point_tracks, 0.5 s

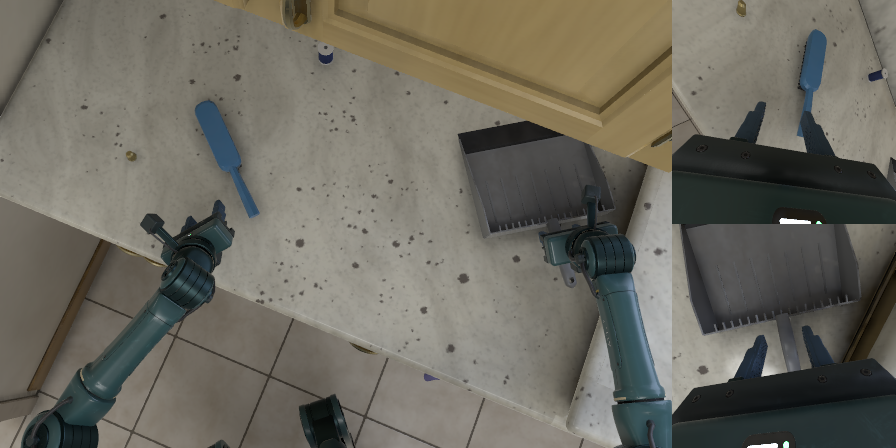R 404 19 1090, 4 -14 99, 97 -21 -7, 50. L -231 -15 1073, -6 -49 87, 86 -47 -20, 50. Camera 1149, 1 -19 -98
0: (583.8, 245.0, 0.971)
1: (540.2, 237.4, 1.093)
2: (579.0, 229.2, 1.088)
10: (194.8, 250.6, 0.968)
11: (220.6, 205.3, 1.065)
12: (188.3, 224.0, 1.080)

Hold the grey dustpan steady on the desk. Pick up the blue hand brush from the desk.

0: (572.6, 238.8, 1.022)
1: (532.1, 232.1, 1.143)
2: (569.1, 224.2, 1.138)
10: (241.6, 241.1, 0.986)
11: (258.8, 191.5, 1.075)
12: (226.1, 209.9, 1.090)
